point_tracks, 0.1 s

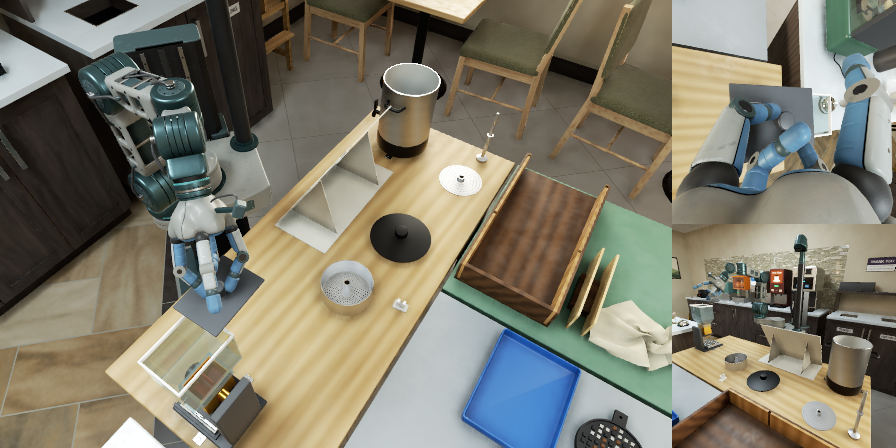R -209 107 779, 17 96 23, -96 21 -18, 20, tips 0 -19 158, 100 0 154, 0 20 159, 22 0 112. Base. Camera 1862, 1 -62 -78
0: (199.9, 218.2, 0.752)
1: (227.7, 281.2, 0.782)
2: (204.5, 286.6, 0.775)
3: (0.000, -0.019, 0.158)
4: (0.100, 0.000, 0.154)
5: (0.000, 0.020, 0.159)
6: (0.022, 0.000, 0.112)
base: (0.000, 0.000, 0.000)

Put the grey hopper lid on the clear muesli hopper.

0: (175.6, 227.1, 0.739)
1: (200.1, 292.0, 0.769)
2: (185.1, 295.4, 0.764)
3: (0.000, -0.011, 0.154)
4: (0.101, 0.000, 0.154)
5: (0.000, 0.007, 0.153)
